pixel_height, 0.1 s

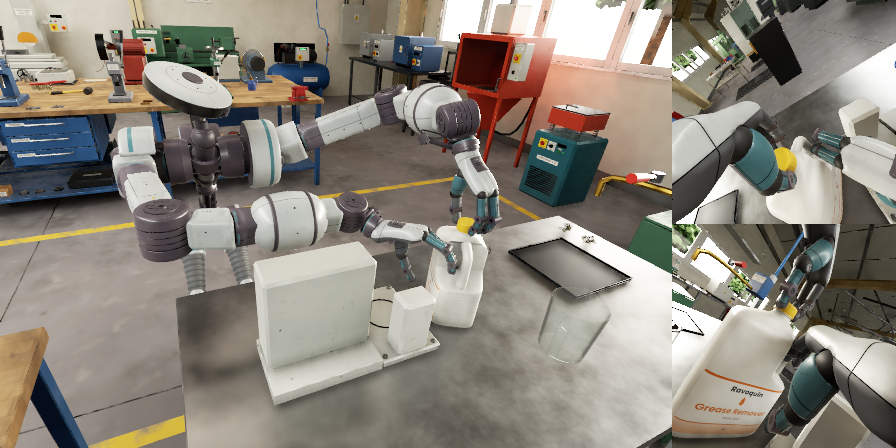R 260 552 756, 53 79 -33, 67 -62 -40, 100, tips 21 -2 153, 30 118 155, 6 119 154. L 335 429 787, 1 100 1, -46 0 89, 40, tips 21 -27 153, 30 -87 154, 5 -88 154. Camera 699, 2 49 87, 100 -4 0

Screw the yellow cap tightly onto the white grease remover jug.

R429269147t500500500m500499500 L465223267500499501485t501490499i500505499m501504499
